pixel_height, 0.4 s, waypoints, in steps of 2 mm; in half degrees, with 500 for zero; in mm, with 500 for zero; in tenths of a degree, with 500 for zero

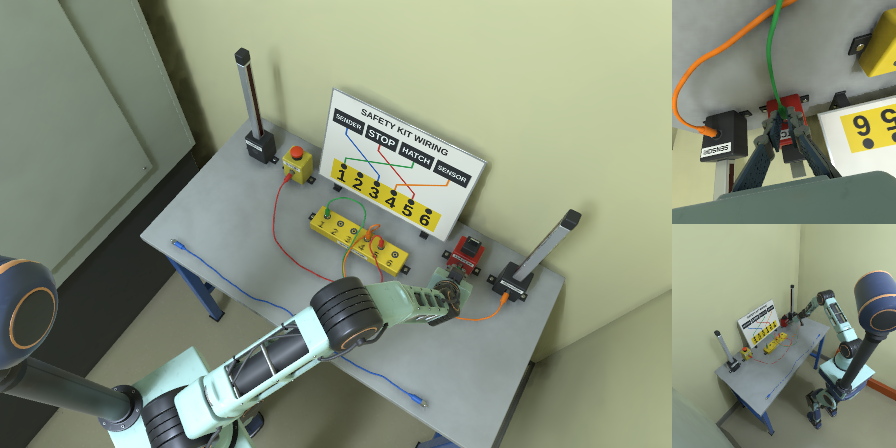R 335 1201 483, 37 73 58, -85 0 53, 13. Base. Camera 2088, 1 89 46, 100 -1 0

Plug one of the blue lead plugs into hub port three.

R455272444500500500529 B500500500
